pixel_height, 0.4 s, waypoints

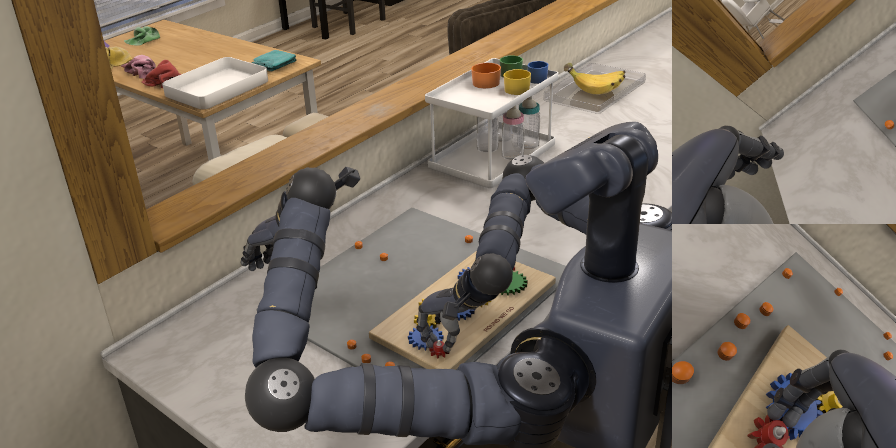R 100 1054 1258, -2 100 0, -76 -1 65, 20, tips 15 29 124, 24 63 125, 6 65 125, -10 42 56, -22 42 51. L -159 789 1158, 0 100 0, 72 0 -69, 96, tips 15 12 123, 21 -106 124, 4 -106 125, -13 -107 122, -28 -104 102. Base. Camera 1109, -5 52 85, 100 10 0

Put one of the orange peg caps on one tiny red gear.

R438337066500500500514t500493500i500509500m500506500r500499508l501499506 B500500500
